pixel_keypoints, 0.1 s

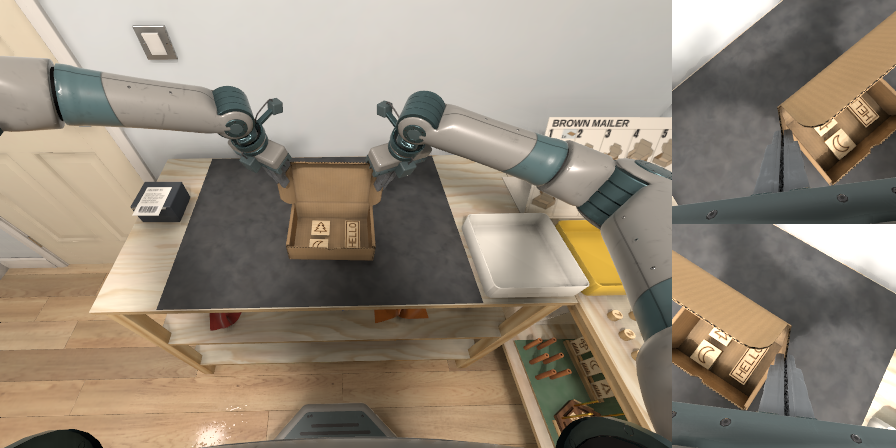R 115 -102 753, -13 32 94, 92 -32 24, 2. L -140 -112 760, 19 33 92, 84 43 -32, 2. Base. Head -1 52. Camera 717, 0 -62 -79

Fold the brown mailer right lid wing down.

R548408493536442500542441494 L437402491453438499448436493 B500500500
